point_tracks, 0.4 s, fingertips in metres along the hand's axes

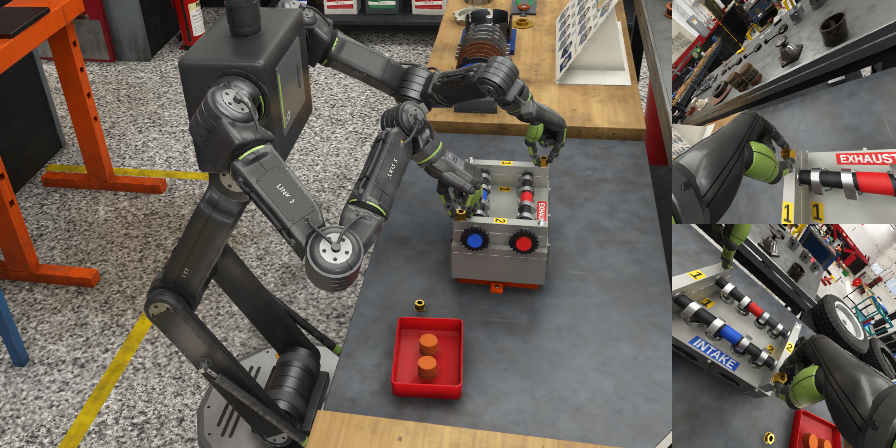R 239 -23 1513, 7 82 57, 98 6 -20, 6, tips 14 32 123, 16 62 125, 7 44 64, -10 41 57, -22 41 51. L 433 -137 1650, 8 82 57, -97 19 -15, 3, tips 15 -33 124, 16 -60 124, 6 -43 74, -10 -40 65, -21 -39 59. Base. Camera 1026, -7 -82 -57
0: (461.4, 156.2, 1.445)
1: (453.0, 210.3, 1.516)
2: (466.7, 211.1, 1.511)
3 thumb: (0.014, 0.032, 0.123)
4 index: (0.016, 0.062, 0.125)
5 middle: (0.007, 0.044, 0.064)
6 ring: (-0.010, 0.041, 0.057)
7 little: (-0.022, 0.041, 0.051)
10: (547.2, 105.2, 1.582)
11: (537.6, 158.4, 1.648)
12: (548.1, 156.4, 1.652)
13 thumb: (0.015, -0.033, 0.124)
14 index: (0.016, -0.060, 0.124)
15 middle: (0.006, -0.043, 0.074)
16 ring: (-0.010, -0.040, 0.065)
17 little: (-0.021, -0.039, 0.059)
base: (0.000, 0.000, 0.000)

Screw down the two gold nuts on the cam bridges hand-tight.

0: (460.6, 156.5, 1.445)
1: (453.7, 214.1, 1.506)
2: (465.0, 208.0, 1.520)
3 thumb: (0.014, 0.029, 0.123)
4 index: (0.016, 0.065, 0.125)
7 little: (-0.021, 0.041, 0.051)
10: (547.4, 105.4, 1.582)
11: (538.3, 156.2, 1.656)
12: (547.4, 158.5, 1.645)
13 thumb: (0.019, -0.066, 0.109)
14 index: (0.022, -0.030, 0.109)
15 middle: (0.006, -0.043, 0.069)
16 ring: (-0.010, -0.040, 0.061)
17 little: (-0.020, -0.039, 0.054)
